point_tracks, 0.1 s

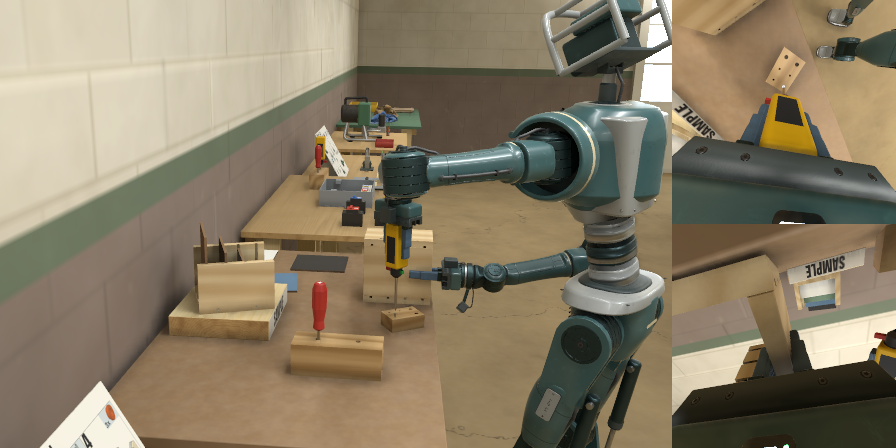R 207 130 1846, -99 -6 10, -11 24 -96, 18. L 145 65 1648, 0 97 25, 68 18 -71, 42. Base. Camera 680, 1 -97 -25
0: (458.5, 274.7, 1.834)
1: (412.9, 269.6, 1.864)
2: (412.8, 274.0, 1.828)
10: (397.2, 201.1, 1.618)
11: (405.9, 253.2, 1.626)
12: (386.5, 247.7, 1.670)
base: (0.000, 0.000, 0.000)

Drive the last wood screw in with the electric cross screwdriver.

0: (458.7, 274.5, 1.833)
1: (413.1, 269.8, 1.855)
2: (413.0, 272.1, 1.836)
10: (397.1, 203.9, 1.619)
11: (404.2, 255.5, 1.631)
12: (388.0, 250.8, 1.668)
